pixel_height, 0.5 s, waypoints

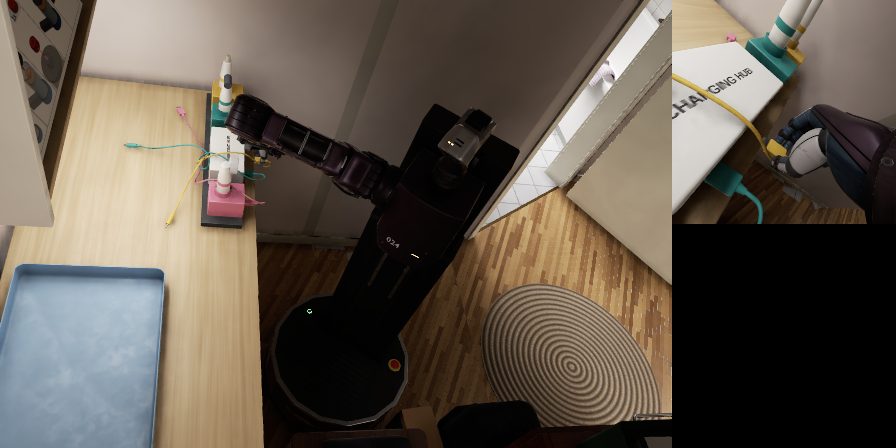R 82 1236 1180, -6 100 -1, -11 0 99, 12, tips 10 26 104, 19 51 105, 4 51 106, -8 36 47, -18 36 43. Base. Camera 1290, 19 77 61, 97 -24 0

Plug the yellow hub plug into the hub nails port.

R259158054500500500488t504522492i499489496m500489495r500499500l500500500 B500500500
